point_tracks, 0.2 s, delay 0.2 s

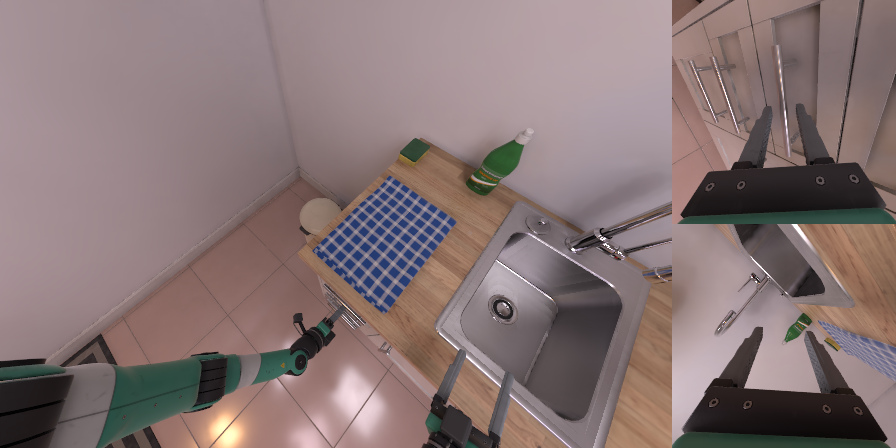R 263 258 401, 66 -53 52, -67 -11 74, 61. L 21 306 797, 57 -28 78, 39 -74 -55, 34. Base. Camera 1503, 0 -46 -89
0: (456.3, 436.7, 0.338)
1: (509.9, 381.7, 0.371)
2: (457.5, 355.1, 0.431)
10: (320.2, 330.9, 0.704)
11: (344.1, 304.8, 0.783)
12: (338.0, 312.8, 0.812)
base: (0.000, 0.000, 0.000)

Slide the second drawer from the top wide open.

0: (456.3, 436.7, 0.338)
1: (509.8, 381.6, 0.371)
2: (457.5, 355.1, 0.431)
10: (322.1, 329.2, 0.712)
11: (345.5, 303.5, 0.790)
12: (339.4, 311.6, 0.820)
